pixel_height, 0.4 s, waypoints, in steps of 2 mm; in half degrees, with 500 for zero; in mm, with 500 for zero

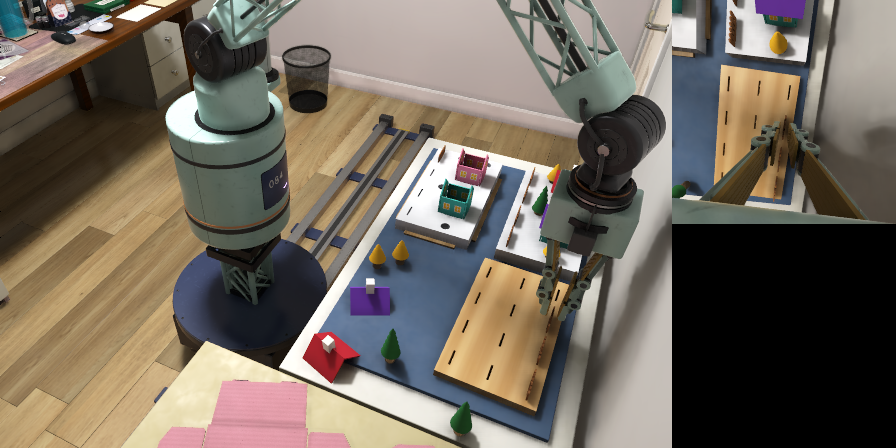R 377 751 656, 0 100 1, 89 1 -45, 16. Camera 1629, 0 66 75, 100 0 0

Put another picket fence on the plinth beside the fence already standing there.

R553311429499500500500
